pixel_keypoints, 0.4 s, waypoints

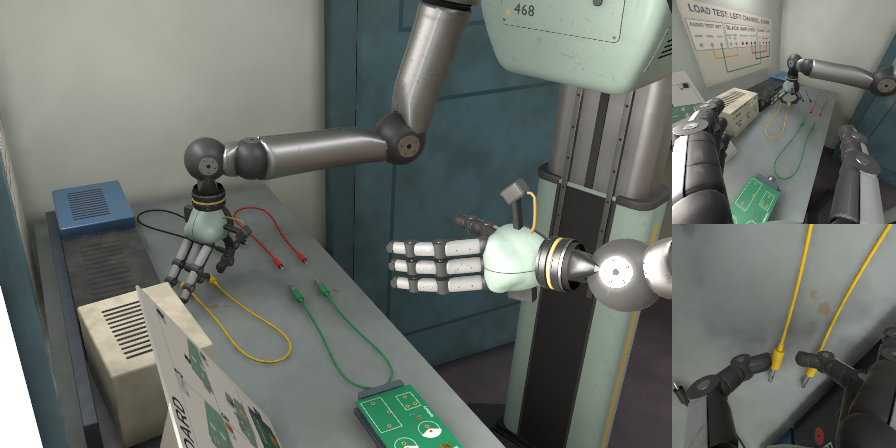R -231 98 1276, -2 90 43, -53 36 -77, 24, tips 0 -22 129, 23 103 129, 0 20 130, -23 101 130. L 125 24 856, -77 -13 63, 63 -35 69, 126, tips 0 76 145, 23 -74 147, 0 -74 147, -23 -74 147. Base. Camera 691, 0 -89 -45

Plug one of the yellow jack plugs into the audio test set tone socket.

R374491501386569503369585499t500500500i500500500m500500500r500502498 L686549500626497500565560500 B500500500
